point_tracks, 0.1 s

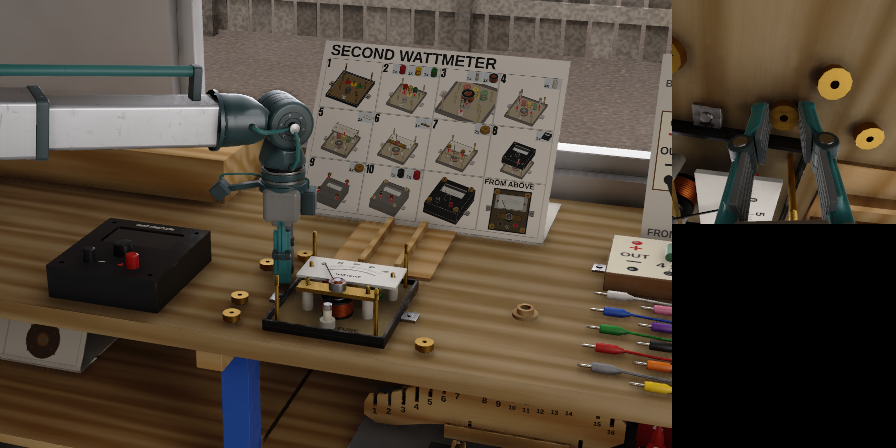R -77 65 1648, -1 92 38, 7 -38 92, 24. Base. Camera 702, 1 -93 -38
0: (282.3, 190.9, 1.602)
1: (281.1, 273.5, 1.628)
2: (284.4, 261.2, 1.668)
base: (0.000, 0.000, 0.000)

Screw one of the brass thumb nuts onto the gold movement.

0: (282.2, 186.3, 1.600)
1: (281.5, 267.5, 1.630)
2: (283.9, 258.3, 1.660)
